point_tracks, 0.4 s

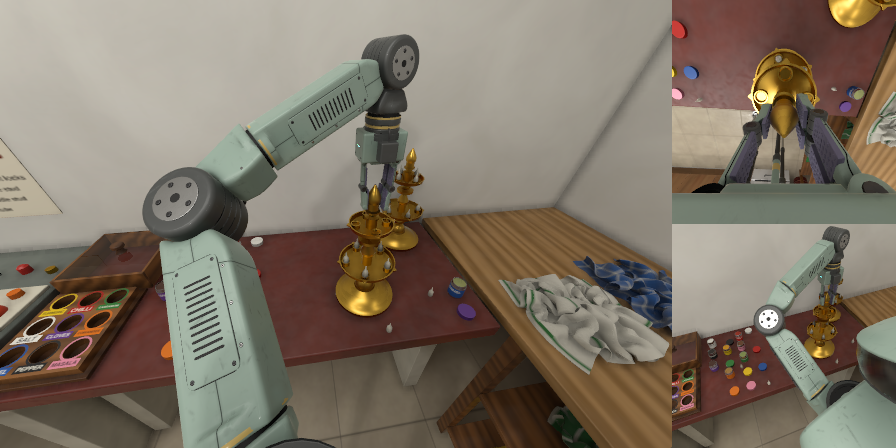R 84 -54 497, 0 82 58, 98 -12 17, 29. Base. Camera 566, 0 -82 -58
0: (378.9, 143.5, 0.428)
1: (362.2, 199.9, 0.493)
2: (383.3, 197.6, 0.501)
base: (0.000, 0.000, 0.000)

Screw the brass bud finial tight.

0: (379.3, 143.5, 0.428)
1: (365.6, 196.3, 0.506)
2: (381.1, 201.3, 0.488)
